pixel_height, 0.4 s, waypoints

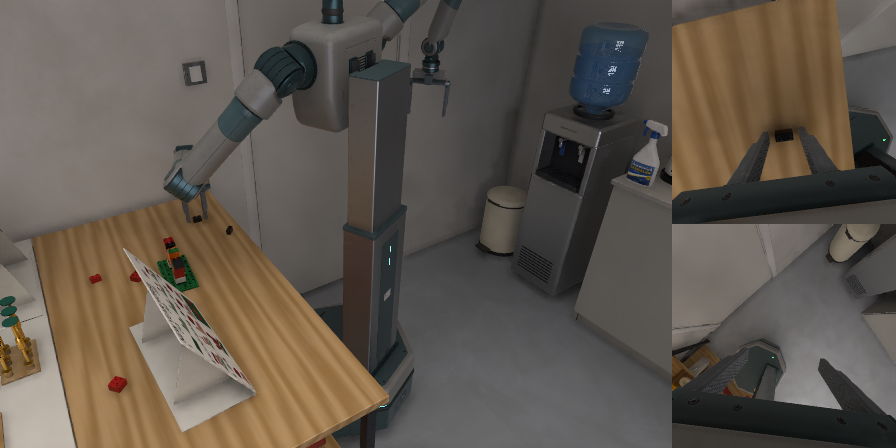R 362 704 1978, 0 100 0, 96 0 -26, 128. L -537 1010 1666, 0 100 0, 88 0 48, 54. Base. Camera 1030, 0 53 85, 100 0 0

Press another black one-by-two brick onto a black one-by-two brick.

R425111326499500499500 L196216020500500500446 B500500500
